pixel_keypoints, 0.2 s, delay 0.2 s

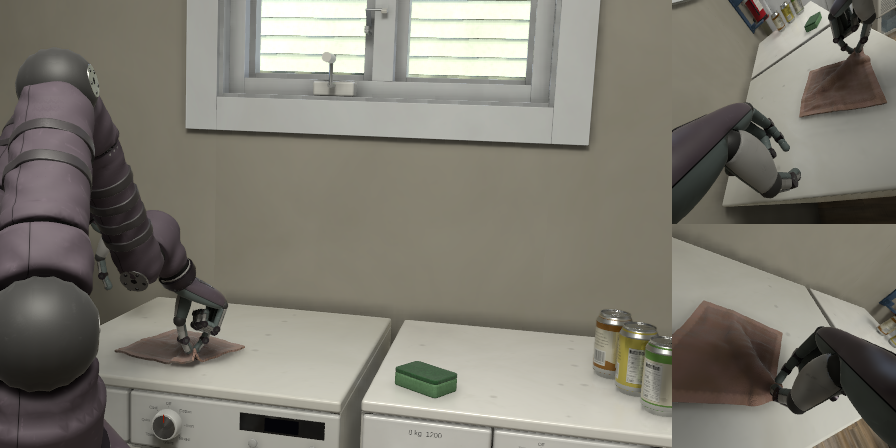R -263 226 1425, -13 96 24, 74 -7 67, 0, tips 16 32 139, 15 49 140, 7 37 66, -9 36 58, -23 36 52. L -465 129 1657, -4 99 14, -100 -3 -7, 15, tips 15 -20 139, 15 -64 140, 7 -35 80, -9 -32 70, -22 -32 63. Camera 467, 4 -99 -14

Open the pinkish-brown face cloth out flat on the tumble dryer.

R367603503355697498365692503t501515496i503486494m500499500r500499500l500500500 L284507498274589498293589498t500500500i500500500m500500499r500500500l500500500
